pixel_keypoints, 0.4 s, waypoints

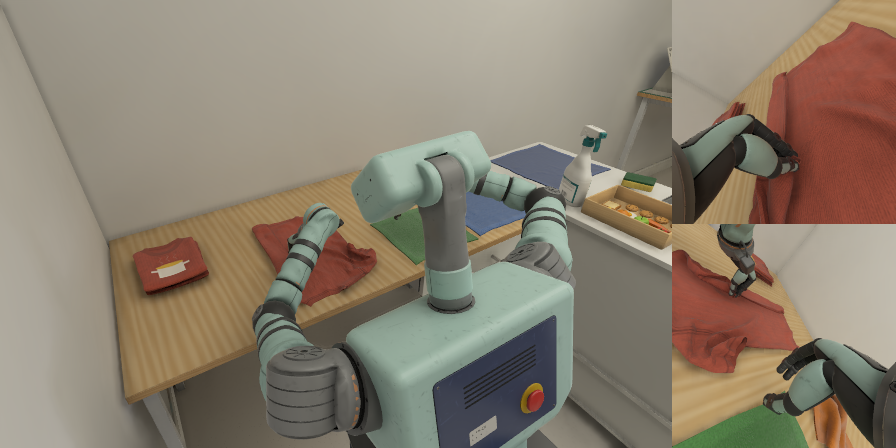R 160 -30 1177, -4 81 58, -90 -28 34, 31, tips 13 18 104, 18 61 105, 3 61 105. L -103 104 1149, 4 83 55, 82 29 -50, 0, tips 12 -32 105, 18 -42 105, 4 -41 106. Base. Camera 1523, -4 -84 -55

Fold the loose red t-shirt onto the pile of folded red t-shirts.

R557431500559486501545481498t500500500i500501500m500500500 L460496493468548493463544494t506464479i496525485m501514491 B500500500
